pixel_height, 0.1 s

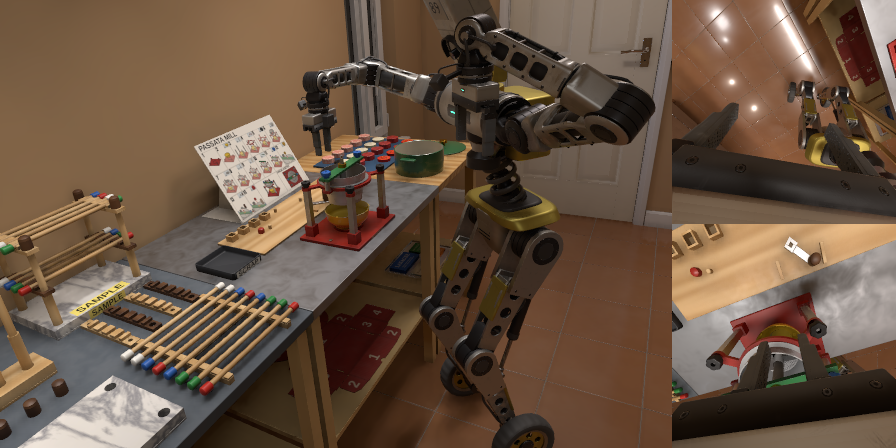R -87 469 1549, 1 100 0, 61 0 79, 35. L 248 318 1008, 0 100 0, -21 0 98, 110. Base. Camera 709, -4 43 90, 100 10 0

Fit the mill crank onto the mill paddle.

R316153219501481500500 L473141391 B500500500
